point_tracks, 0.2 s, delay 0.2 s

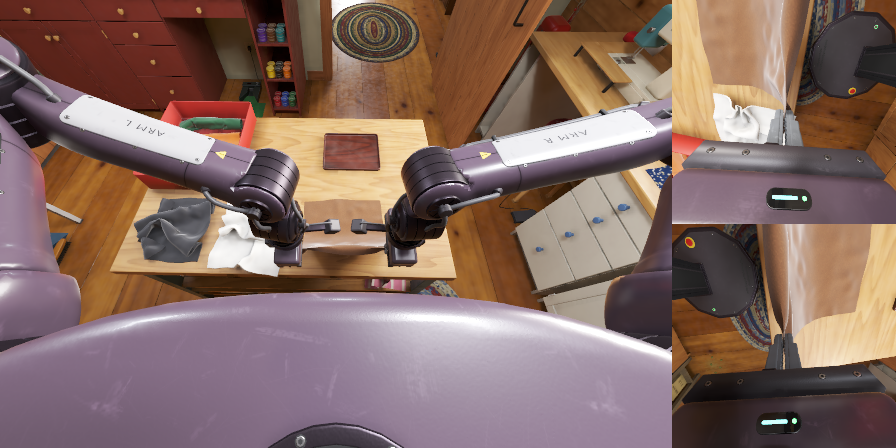R 127 58 572, -1 32 95, 0 -95 32, 3. L -93 59 573, 0 32 95, 1 95 -32, 3. Base. Head 0 63. Camera 718, 0 -46 -89
0: (402.0, 233.2, 0.459)
1: (388.7, 252.1, 0.569)
2: (388.0, 242.8, 0.576)
10: (286.4, 233.6, 0.459)
11: (295.9, 252.3, 0.569)
12: (296.3, 243.0, 0.576)
base: (0.000, 0.000, 0.000)
head: (-0.001, 1.100)

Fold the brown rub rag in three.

0: (399.6, 236.5, 0.479)
1: (387.4, 255.9, 0.587)
2: (386.7, 246.6, 0.596)
10: (289.1, 236.4, 0.480)
11: (297.6, 255.7, 0.588)
12: (298.1, 246.4, 0.596)
head: (0.000, 1.099)
